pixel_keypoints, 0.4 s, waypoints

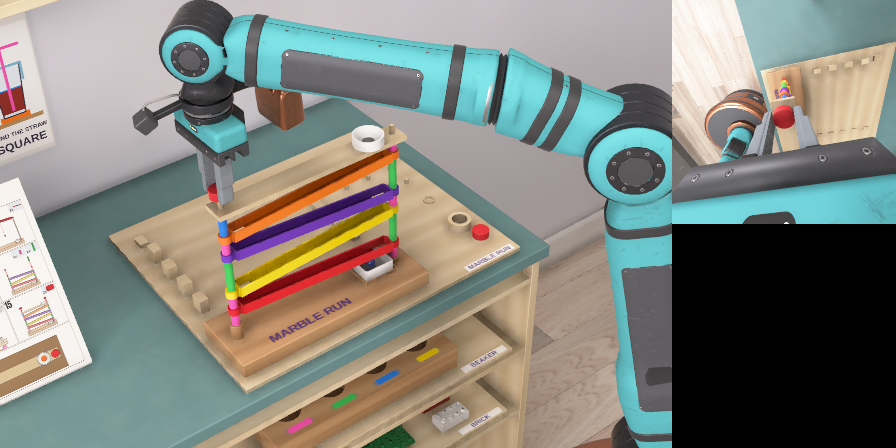R -160 -49 1523, 4 79 62, -60 -47 64, 28. Camera 1209, -4 -79 -62

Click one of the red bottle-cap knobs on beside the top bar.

R373352508390472510376453506
